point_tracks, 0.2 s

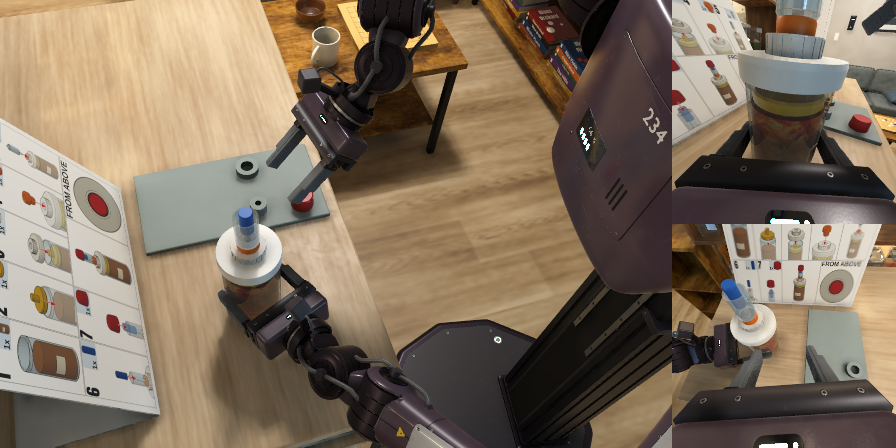R -71 -67 870, -64 66 39, -48 -74 47, 62. L -129 89 929, -64 -53 56, 76 -51 40, 85. Base. Camera 884, 6 -56 -83
0: (339.7, 115.4, 0.824)
1: (298.6, 197.0, 0.851)
2: (273.4, 156.9, 0.890)
10: (298.6, 329.6, 0.862)
11: (278.2, 262.4, 0.950)
12: (221.9, 300.1, 0.907)
base: (0.000, 0.000, 0.000)

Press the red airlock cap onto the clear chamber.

0: (348.4, 122.0, 0.870)
1: (305.8, 197.1, 0.899)
2: (285.0, 157.9, 0.939)
10: (298.6, 329.0, 0.862)
11: (275.9, 263.5, 0.948)
12: (224.6, 297.8, 0.910)
